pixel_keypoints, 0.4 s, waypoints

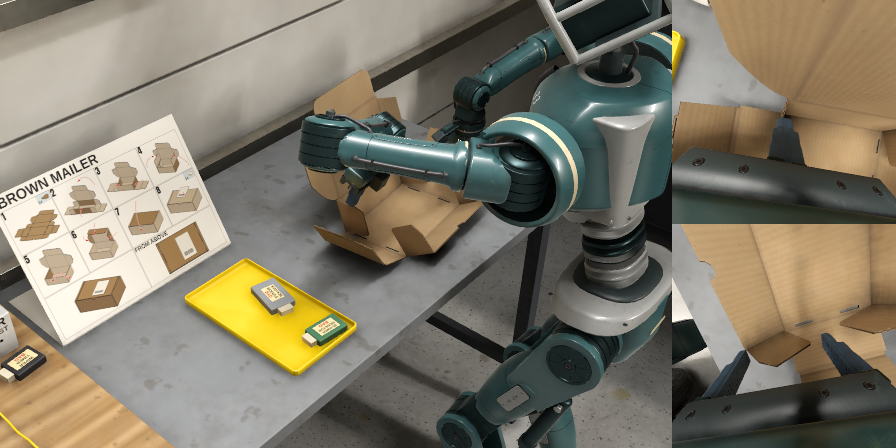R 284 -103 1920, 0 81 59, -77 -37 52, 100. L 35 -52 1820, -30 61 73, 61 -47 64, 0. Base. Camera 1120, -1 -81 -59

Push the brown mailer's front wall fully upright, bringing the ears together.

R617347507635431506591404506 L532416505518468506511476504 B500500500
